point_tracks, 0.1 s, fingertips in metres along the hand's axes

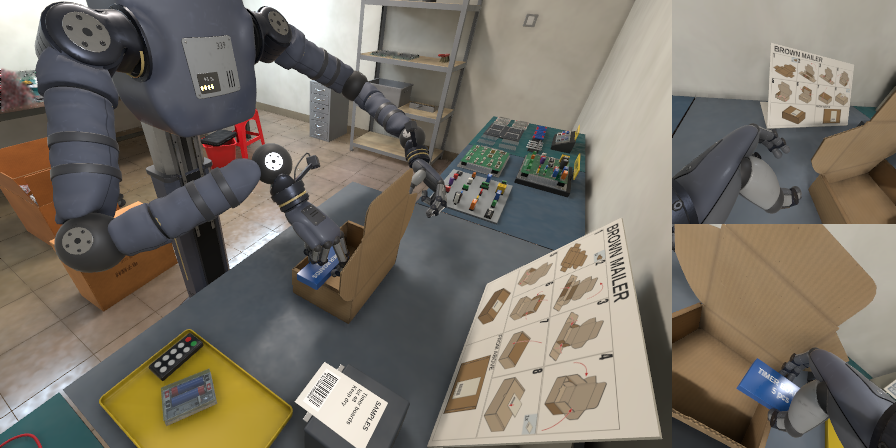R -25 79 649, -2 83 56, 84 32 -44, 45, tips 15 18 124, 24 77 125, 7 78 125, -10 43 56, -22 42 51. L 213 -44 822, -46 87 -16, -83 -35 43, 50, tips 15 -15 125, 24 -79 126, 6 -79 125, -10 -40 66, -22 -39 60. Base. Camera 557, 5 -81 -58
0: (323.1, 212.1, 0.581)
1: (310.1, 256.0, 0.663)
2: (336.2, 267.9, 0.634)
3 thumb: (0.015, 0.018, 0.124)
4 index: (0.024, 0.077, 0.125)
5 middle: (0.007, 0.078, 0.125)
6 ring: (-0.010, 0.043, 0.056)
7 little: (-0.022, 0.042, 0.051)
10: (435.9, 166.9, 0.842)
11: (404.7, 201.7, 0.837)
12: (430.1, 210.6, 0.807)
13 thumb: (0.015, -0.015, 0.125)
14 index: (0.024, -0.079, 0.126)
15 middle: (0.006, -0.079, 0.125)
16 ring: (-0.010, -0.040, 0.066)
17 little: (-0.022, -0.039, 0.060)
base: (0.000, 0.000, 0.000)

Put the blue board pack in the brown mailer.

0: (341.3, 201.8, 0.616)
1: (329.6, 245.7, 0.695)
2: (349.1, 254.1, 0.673)
3 thumb: (0.016, 0.031, 0.122)
4 index: (0.023, 0.072, 0.125)
5 middle: (0.006, 0.072, 0.124)
7 little: (-0.021, 0.042, 0.051)
10: (435.8, 166.9, 0.842)
11: (404.6, 201.7, 0.837)
12: (430.0, 210.6, 0.807)
15 middle: (0.006, -0.079, 0.126)
17 little: (-0.021, -0.039, 0.060)
